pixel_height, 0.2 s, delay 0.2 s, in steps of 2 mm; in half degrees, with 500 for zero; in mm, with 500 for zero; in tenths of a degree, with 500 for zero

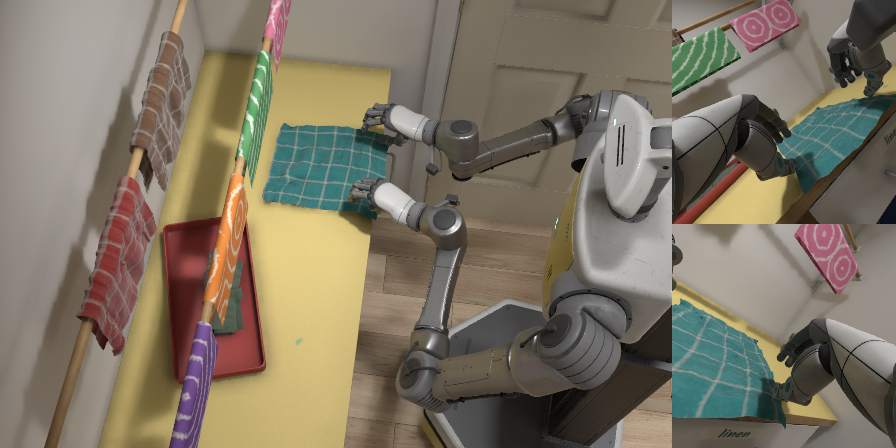R 97 1620 1119, -52 81 29, -71 -59 39, 35, tips 14 25 134, 25 77 136, 7 76 135, -12 76 132. L 72 1619 934, -51 80 33, 67 61 -43, 35, tips 14 -25 134, 25 -76 135, 7 -75 135, -11 -76 132. Base. Camera 2441, 0 88 47, 100 0 0

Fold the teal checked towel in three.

R391140400512505520499t500501500i500499499m500499500r500500500 L382205400512504519499t500499500i500501500m500500500r500501500 B500500500
